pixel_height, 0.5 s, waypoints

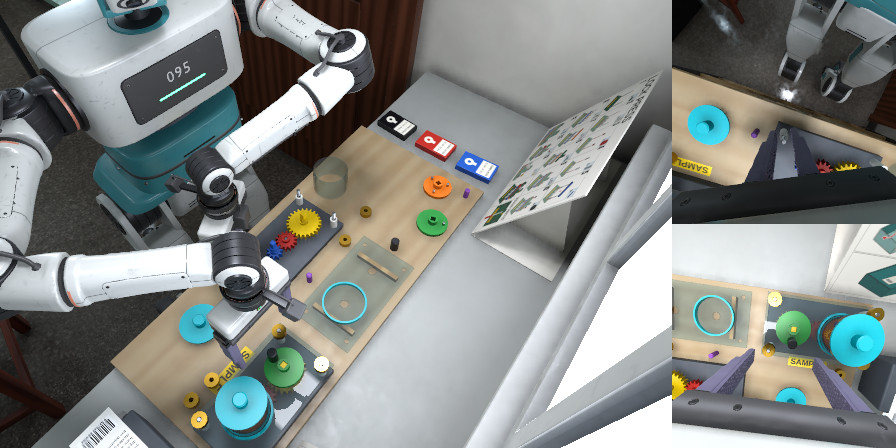R -126 803 318, 1 100 0, -62 0 -79, 106. L -203 853 512, 0 100 0, 18 0 98, 26. Base. Camera 909, 0 82 57, 100 0 0

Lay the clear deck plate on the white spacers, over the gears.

R273325114500501501500 L253229112500464500509 B500500500
